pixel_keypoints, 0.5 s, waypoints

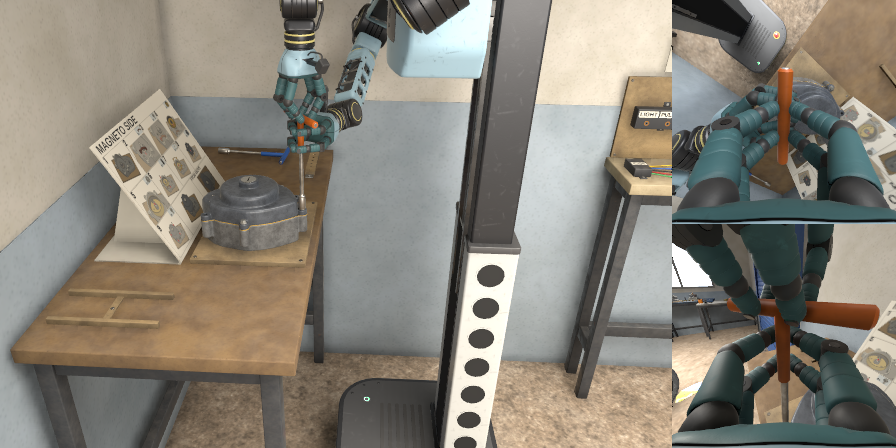R -80 -174 1224, -45 39 -80, -89 -21 40, 0, tips 19 -8 131, 19 5 131, -19 7 130, -19 -6 130. L -72 -225 1205, -1 88 47, -82 26 -51, 7, tips 19 12 130, 19 -11 131, -19 -12 130, -19 11 130. Base. Camera 1520, 0 -88 -47

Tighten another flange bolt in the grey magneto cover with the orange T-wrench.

R488352500465375500457373500t500502499i500496499m500496499r500504499 L463246499460336503469335496t500480489i500535476m500533478r500466477 B500500500
